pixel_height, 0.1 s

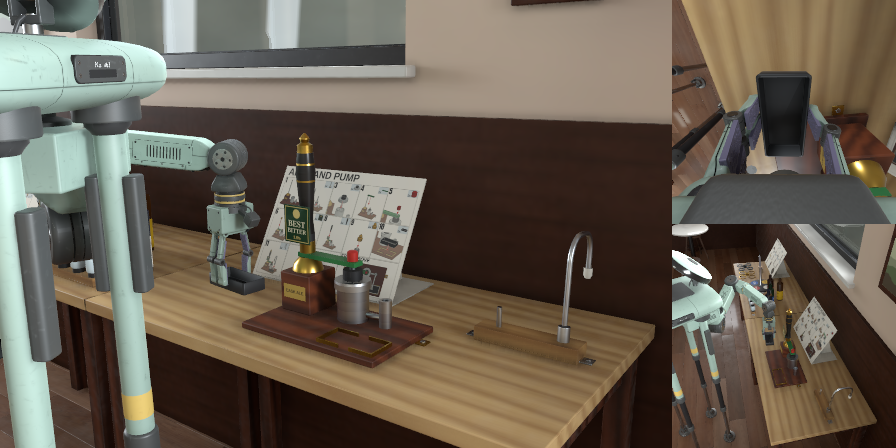R -226 424 1389, -1 100 0, 71 0 71, 57. Base. Camera 522, 0 23 97, 100 2 0

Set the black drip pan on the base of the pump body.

R240271113499498500495 B500500500
